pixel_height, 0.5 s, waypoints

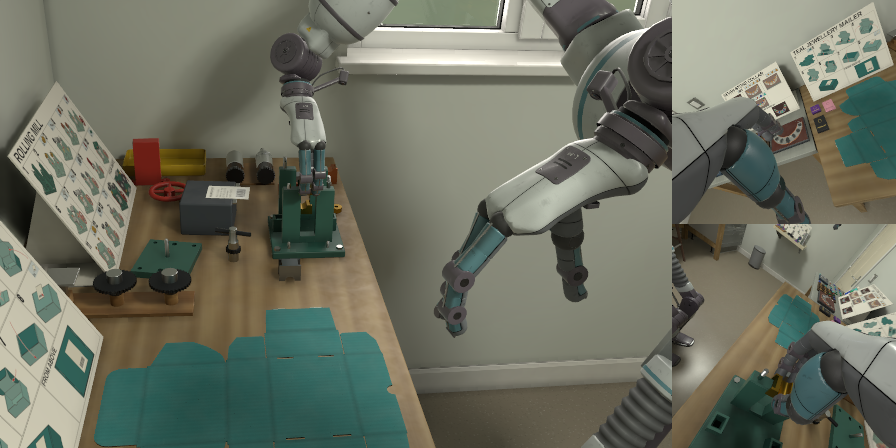R -23 609 1327, 0 100 -2, 12 -2 -99, 22, tips 21 37 153, 34 79 154, 9 80 154. L 196 386 596, 0 100 0, 94 0 34, 119, tips 21 13 152, 30 -130 154, 6 -130 154. Base. Camera 758, 2 47 88, 100 -5 0

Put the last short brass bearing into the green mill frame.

R307198111500500500485t502517495i499491497m500493498 L514296372
